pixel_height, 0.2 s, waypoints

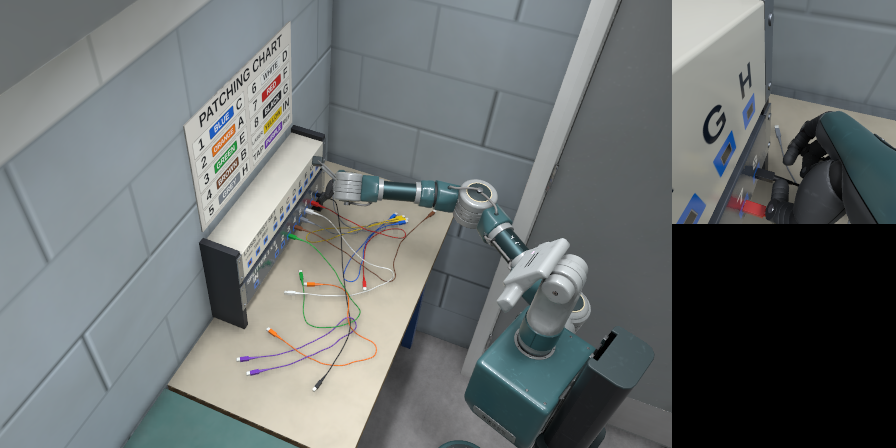R 16 1217 1288, -47 86 22, 45 1 89, 8, tips 18 30 107, 18 62 108, 6 45 64, -10 43 56, -23 41 51. Base. Camera 1345, 3 72 69, 100 -4 0

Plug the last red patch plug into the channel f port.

R326191138500499500498t500501500i500500500m500498508r500499506l501499505 B500500500
